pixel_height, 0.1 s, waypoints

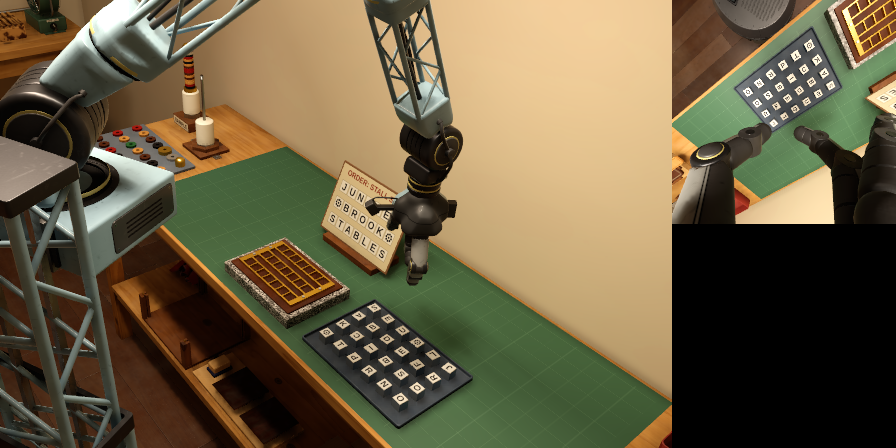R 192 808 1072, 0 100 4, -2 -4 100, 30, tips 0 -29 176, 30 119 162, 0 24 178, -30 119 162. Camera 1094, 3 56 83, 100 -5 0

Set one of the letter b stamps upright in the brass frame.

R401270238500435501499t500502500i500506495m500501501r500506495
